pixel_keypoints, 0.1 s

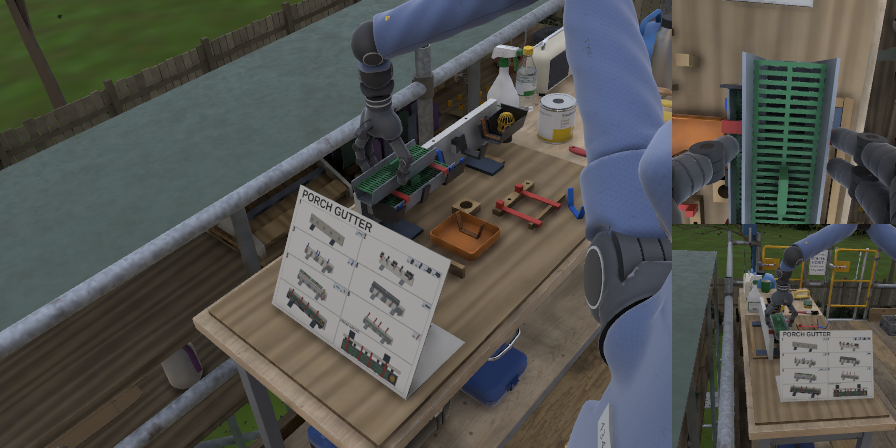R 122 -133 1534, 13 78 62, -70 -37 61, 83, tips 0 -53 176, 15 52 178, -15 52 178. Base. Camera 1050, -13 -78 -61

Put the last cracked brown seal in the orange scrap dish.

R544352498565426497532405500t500499500i500500500m500500500 B500500500
